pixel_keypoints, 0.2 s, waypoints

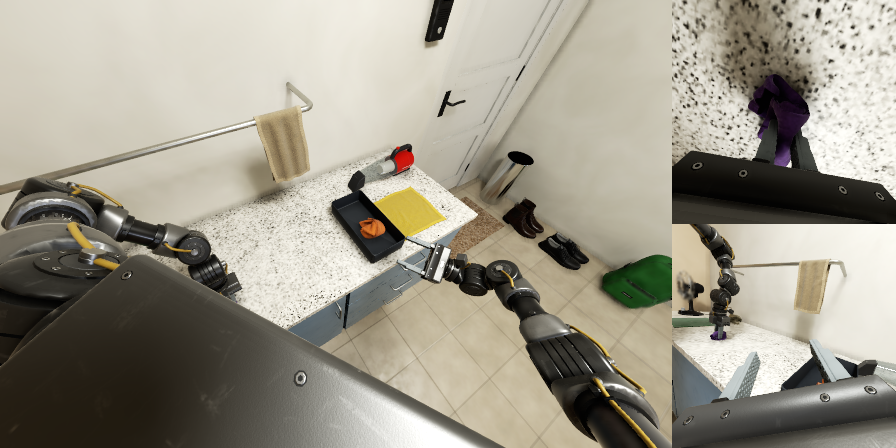R 216 83 697, -90 -39 19, 42 -88 21, 70. L -364 265 762, -8 66 75, 80 -40 44, 18. Base. Head 25 52. Camera 1042, 0 -62 -79

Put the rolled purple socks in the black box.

R606562501563558501573519500 L382591501396611497388618503 B500500500 E499500
